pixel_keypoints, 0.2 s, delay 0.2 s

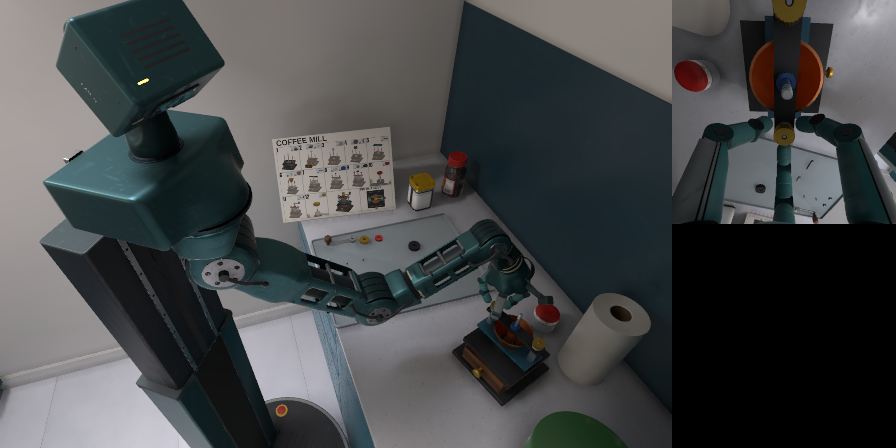R 386 195 958, 4 73 68, -100 7 -2, 33, tips 0 -24 153, 21 12 152, -22 13 152. Base. Camera 991, -4 -73 -68

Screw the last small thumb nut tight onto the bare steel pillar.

R671571500667619500651621500t500508499i494497500m506497500 B500500500
